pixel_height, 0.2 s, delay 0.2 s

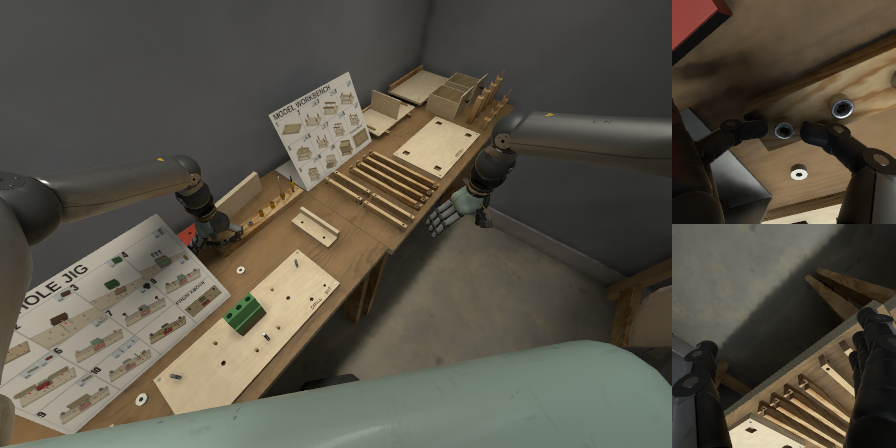R 354 612 450, 0 100 0, -99 0 -16, 126, tips 0 -75 145, 23 74 147, 0 74 147, -23 74 147. L -356 703 442, 0 100 0, 94 0 33, 27, tips 0 23 129, 23 -100 131, 0 -21 130, -23 -101 131. Base. Head -9 53. Camera 734, 0 80 59, 100 0 0

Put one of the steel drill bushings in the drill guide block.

R455224121500500500500t500500500i500500500m500500500r500500500 L225242030500500500489t500495500i500498498m500507500r500498498 B500500500
